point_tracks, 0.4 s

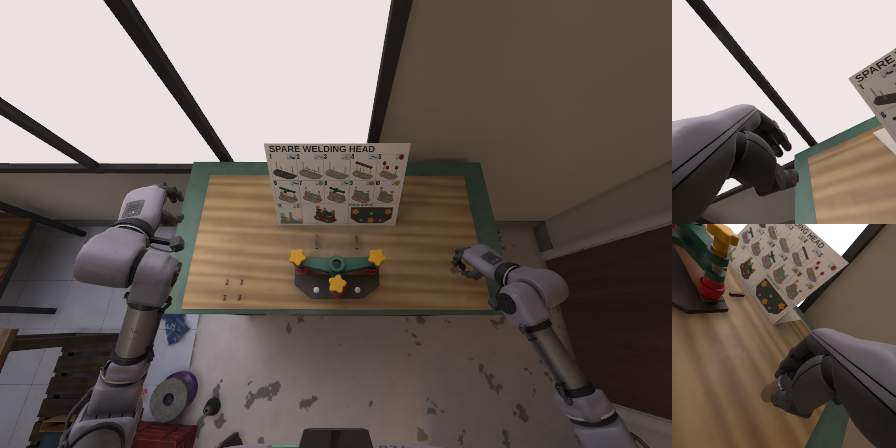R 374 130 746, -1 36 93, -47 -82 31, 16, tips 15 30 124, 22 60 126, 5 61 125, -12 42 56, -28 40 51. L -379 -40 597, -7 3 100, 18 98 -2, 27, tips 15 -26 125, 22 -68 126, 5 -67 125, -11 -40 66, -27 -38 59. Base. Head 0 69. Camera 854, 0 -36 -93
0: (482.1, 257.1, 0.634)
1: (463.5, 271.6, 0.740)
2: (456.0, 261.1, 0.752)
3: (0.015, 0.030, 0.124)
4: (0.022, 0.060, 0.126)
5: (0.005, 0.061, 0.125)
6: (-0.012, 0.042, 0.056)
7: (-0.028, 0.040, 0.051)
10: (141.4, 200.6, 0.477)
11: (178.5, 216.1, 0.596)
12: (175.1, 196.9, 0.597)
13: (0.015, -0.026, 0.125)
14: (0.022, -0.068, 0.126)
15: (0.005, -0.067, 0.125)
16: (-0.011, -0.040, 0.066)
17: (-0.027, -0.038, 0.059)
base: (0.000, 0.000, 0.000)
head: (0.002, 1.198)

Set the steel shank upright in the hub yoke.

0: (482.2, 257.1, 0.633)
1: (461.9, 269.5, 0.742)
2: (457.5, 263.3, 0.749)
3: (0.017, 0.050, 0.118)
4: (0.021, 0.049, 0.122)
5: (0.005, 0.053, 0.121)
7: (-0.027, 0.039, 0.052)
10: (141.3, 200.8, 0.477)
11: (178.5, 216.4, 0.596)
12: (175.0, 197.0, 0.597)
base: (-0.038, 0.035, 0.055)
